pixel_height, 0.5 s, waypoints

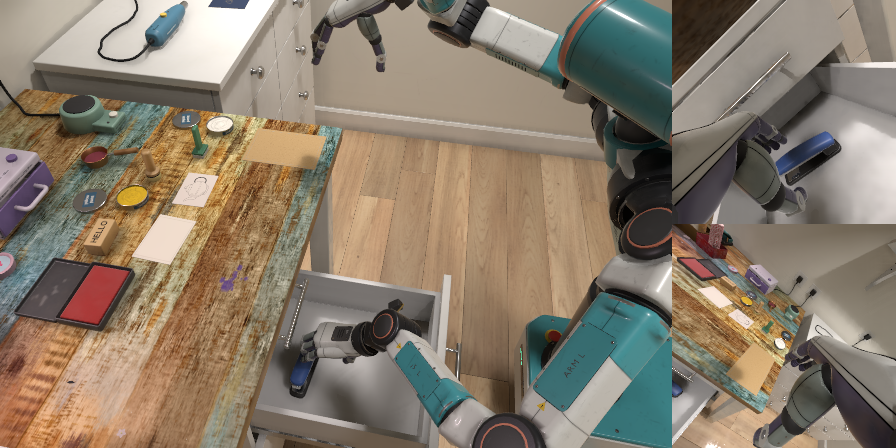R 18 478 829, 0 100 0, -98 0 21, 93, tips 15 -10 122, 21 103 119, 4 105 123, -13 105 119, -28 101 98. L -22 1007 560, -16 98 6, 94 17 -30, 66, tips 15 -7 122, 21 -88 123, 4 -88 123, -12 -89 120, -28 -90 104. Camera 1119, 0 73 68, 100 1 0

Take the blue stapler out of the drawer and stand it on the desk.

R347060642 L326351110500500502501t500500500i500500500m500500500r500500500l500500500
